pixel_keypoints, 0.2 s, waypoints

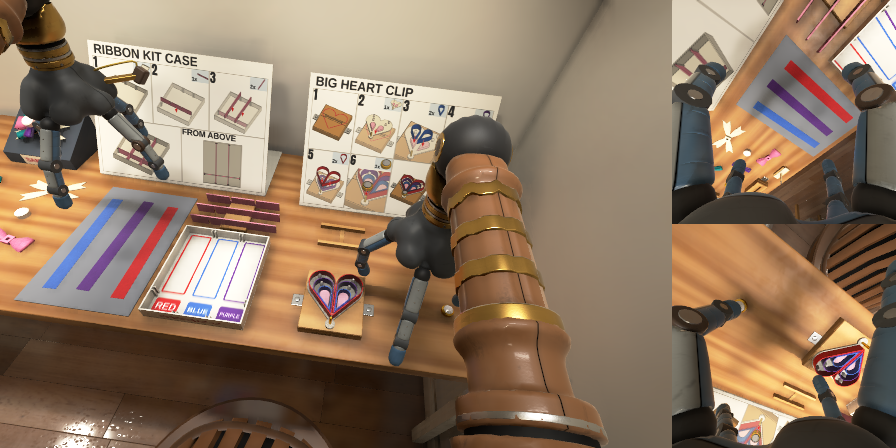R 133 106 578, -8 67 74, -95 -29 15, 152, tips 0 -88 179, 146 0 157, 0 83 179, -146 0 158. L -437 -120 611, -8 67 74, 98 20 -6, 195, tips 0 110 179, 110 0 179, 0 -110 179, -110 0 179. Camera 569, 8 -67 -74

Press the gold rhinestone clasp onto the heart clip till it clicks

R645548523651649484587566552t500512500i499500500m500482500r501500500 L239316499324420500220390499
